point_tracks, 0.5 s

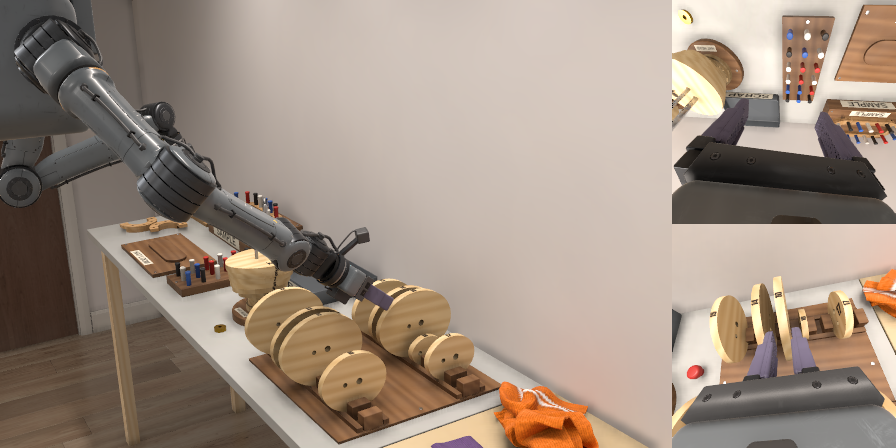R 90 151 1716, 70 46 54, 49 24 -84, 24. L -358 -82 2150, 36 85 39, -33 -27 90, 94. Base. Camera 818, -4 -95 -30
0: (338.2, 272.6, 1.650)
1: (374.2, 294.9, 1.734)
2: (385.9, 301.8, 1.698)
10: (171.7, 148.4, 2.104)
11: (188.4, 185.3, 2.202)
12: (196.8, 196.0, 2.099)
base: (0.000, 0.000, 0.000)

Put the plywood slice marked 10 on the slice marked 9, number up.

0: (347.1, 284.0, 1.668)
1: (382.4, 305.1, 1.751)
2: (394.1, 312.3, 1.715)
10: (171.7, 148.3, 2.104)
11: (188.4, 185.1, 2.202)
12: (196.8, 195.9, 2.099)
